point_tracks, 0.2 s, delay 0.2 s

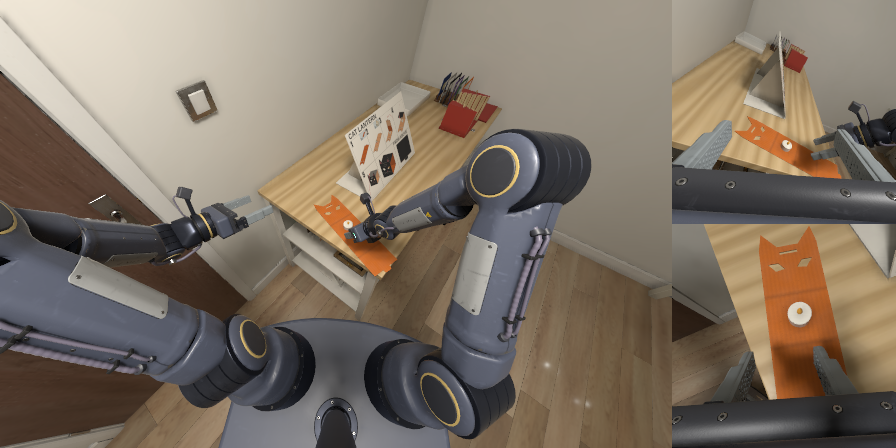R 69 24 777, -32 12 94, 84 -42 34, 62. L -216 -52 606, 69 -42 59, 72 29 -63, 110. Base. Camera 739, 0 -58 -82
0: (371.3, 226.1, 0.664)
1: (345.2, 235.1, 0.763)
2: (364.4, 225.0, 0.791)
10: (210.2, 222.5, 0.536)
11: (268.0, 209.9, 0.565)
12: (244.3, 198.6, 0.648)
base: (0.000, 0.000, 0.000)

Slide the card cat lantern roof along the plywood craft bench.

0: (371.5, 226.1, 0.664)
1: (345.4, 235.1, 0.763)
2: (364.5, 225.0, 0.791)
10: (210.5, 222.5, 0.536)
11: (268.2, 209.9, 0.565)
12: (244.4, 198.6, 0.648)
base: (-0.029, -0.119, 0.167)
